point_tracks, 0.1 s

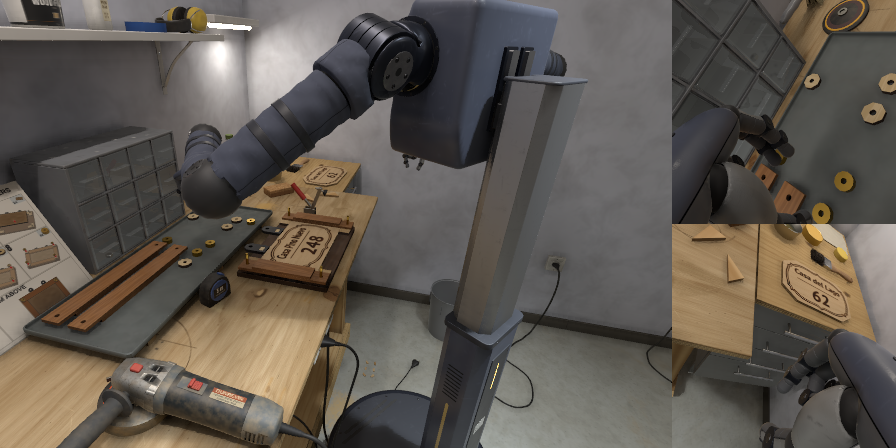R 293 -222 1420, -4 89 45, -79 -30 53, 18, tips 15 24 125, 15 69 126, 6 44 74, -9 40 66, -21 39 60. L -361 -57 1008, -3 89 45, 68 35 -64, 49, tips 15 -15 124, 24 -78 125, 7 -79 125, -10 -40 66, -21 -39 60. Base. Camera 586, 4 -89 -45
0: (416.2, 133.0, 1.366)
1: (416.5, 165.7, 1.410)
2: (407.6, 163.5, 1.430)
3: (0.015, 0.024, 0.125)
4: (0.015, 0.069, 0.126)
5: (0.006, 0.044, 0.074)
6: (-0.009, 0.040, 0.066)
7: (-0.021, 0.039, 0.060)
10: (194.7, 158.9, 0.954)
11: (207.0, 206.0, 0.986)
12: (195.4, 198.1, 1.030)
13: (0.015, -0.015, 0.124)
14: (0.024, -0.078, 0.125)
15: (0.007, -0.079, 0.125)
16: (-0.010, -0.040, 0.066)
17: (-0.021, -0.039, 0.060)
base: (0.000, 0.000, 0.000)

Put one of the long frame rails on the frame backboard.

0: (416.3, 133.0, 1.366)
1: (416.5, 165.7, 1.410)
2: (407.6, 163.6, 1.430)
3: (0.015, 0.025, 0.125)
5: (0.006, 0.044, 0.075)
7: (-0.021, 0.039, 0.059)
10: (173.6, 162.4, 0.929)
11: (188.3, 210.3, 0.964)
12: (173.6, 202.9, 1.001)
13: (0.015, -0.014, 0.124)
15: (0.007, -0.078, 0.125)
